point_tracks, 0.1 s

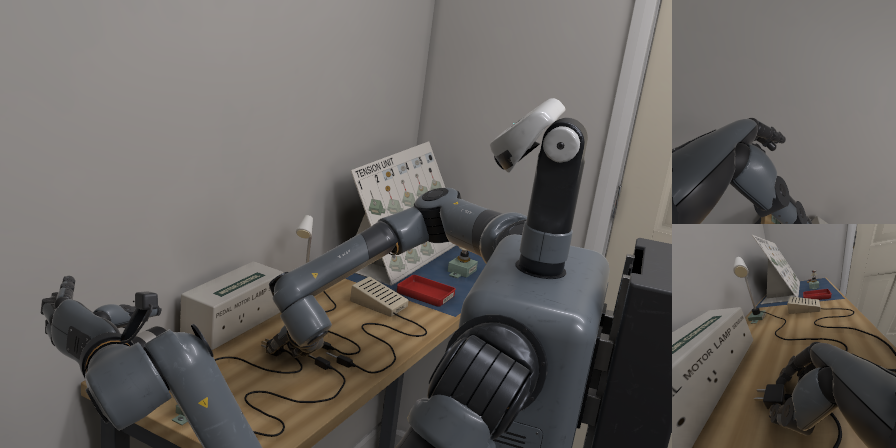R -113 249 1735, -63 50 60, 65 -9 76, 12, tips 17 26 123, 25 66 125, 6 44 75, -13 40 67. L -298 101 1113, 14 -20 97, 97 21 -10, 96, tips 17 13 122, 29 -106 123, 6 -107 125, -18 -107 121. Base. Camera 866, 9 -93 -35
0: (315.7, 320.2, 1.663)
1: (273.9, 347.0, 1.723)
2: (284.9, 343.8, 1.747)
3: (0.017, 0.026, 0.123)
4: (0.025, 0.066, 0.125)
5: (0.006, 0.044, 0.075)
6: (-0.013, 0.040, 0.067)
10: (66.1, 329.4, 0.997)
11: (149.5, 309.9, 1.107)
12: (65.6, 290.5, 1.119)
13: (0.017, 0.013, 0.122)
14: (0.029, -0.106, 0.123)
15: (0.006, -0.107, 0.125)
16: (-0.018, -0.107, 0.121)
base: (0.000, 0.000, 0.000)

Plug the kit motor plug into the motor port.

0: (315.9, 320.1, 1.664)
1: (274.4, 347.0, 1.724)
2: (284.3, 344.0, 1.746)
3: (0.017, 0.027, 0.123)
4: (0.025, 0.065, 0.125)
